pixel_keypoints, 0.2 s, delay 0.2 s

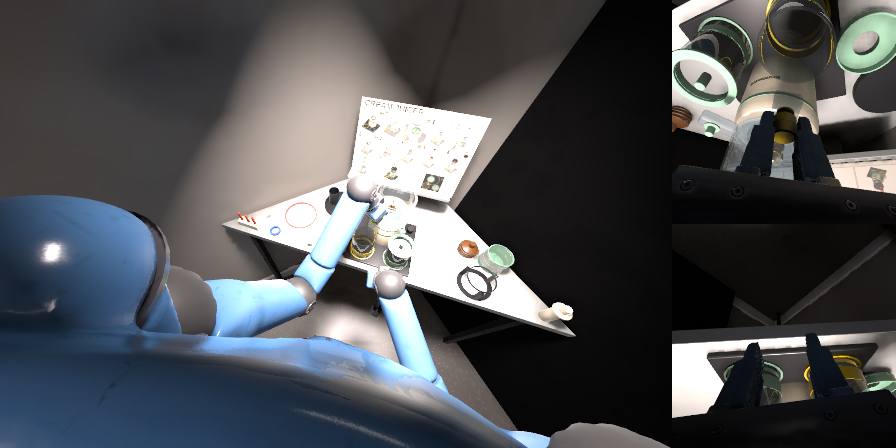R 149 194 789, 6 18 98, -99 -13 8, 44. L 133 -23 765, 31 28 91, -66 -63 42, 23. Base. Camera 1625, 0 -55 -83

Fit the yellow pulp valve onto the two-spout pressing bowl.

R546584500 L532471507535487500539492512
